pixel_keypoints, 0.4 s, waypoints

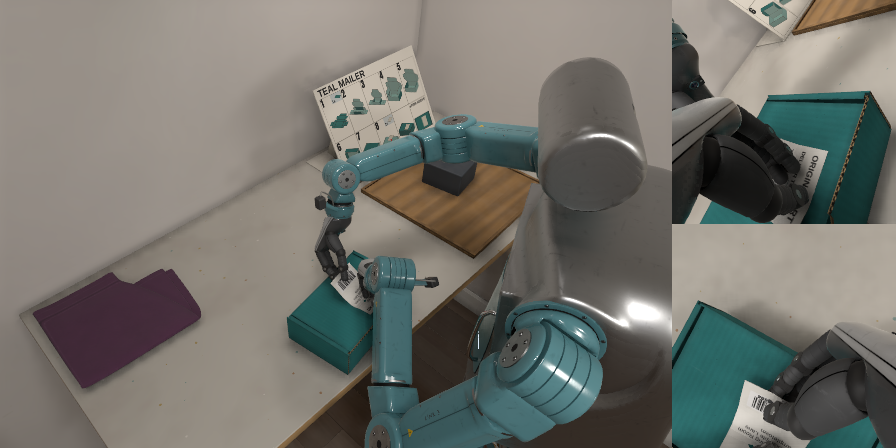R 12 117 1195, 37 91 -19, -57 38 73, 0, tips 14 40 124, 20 53 124, 4 51 124. L 80 158 1177, -1 71 70, 33 66 -67, 12, tips 15 -33 124, 21 -60 125, 4 -60 125. Base. Camera 1818, 0 -74 -67

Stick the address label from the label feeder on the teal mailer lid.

R485503500508574497500580504t500492500i500509501m500511501 L539557505538621503532602506t501501501i500500500m500500500 B500500500
